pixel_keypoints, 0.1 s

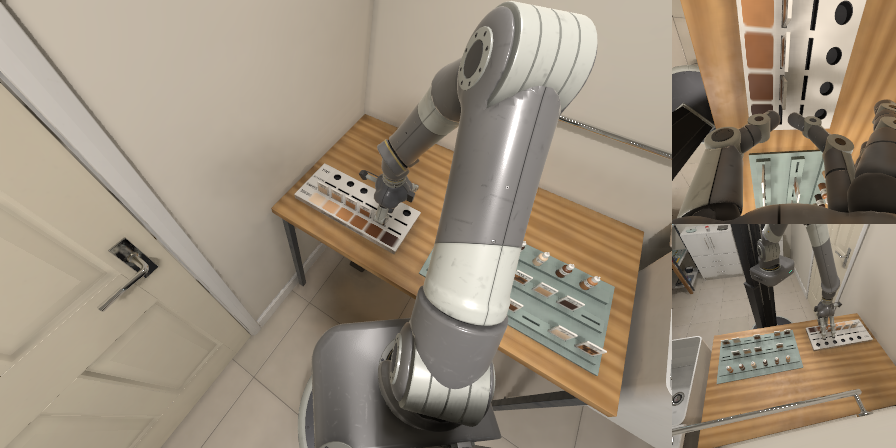R 165 -38 956, 7 46 88, 56 -75 35, 10, tips 0 -18 176, 30 118 163, 0 15 178, -30 122 159. Base. Camera 893, 0 -55 -84

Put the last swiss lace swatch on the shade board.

R572461459563500461569486466t500500500i500506495r500502498 B500500500
